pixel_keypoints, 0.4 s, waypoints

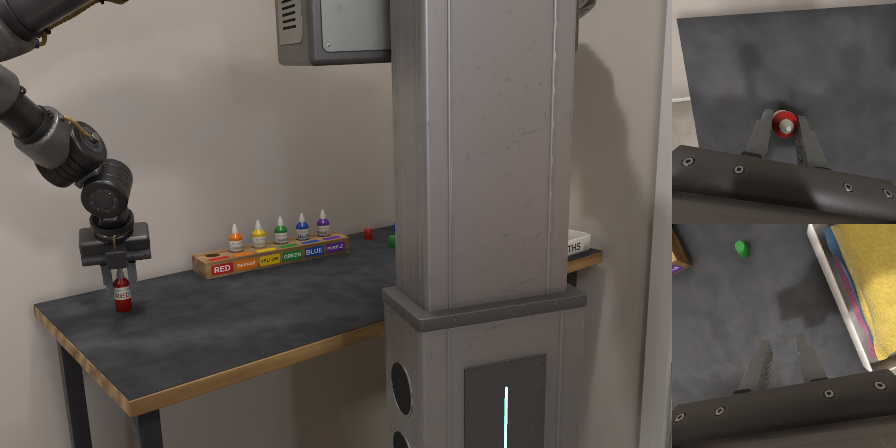R 219 -48 1450, -3 91 42, 93 -12 34, 30. L -376 110 1254, -7 80 59, 96 -11 26, 27. Base. Camera 425, -4 -97 -23

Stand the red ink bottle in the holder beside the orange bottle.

L277486494297566494272572495 B500500500
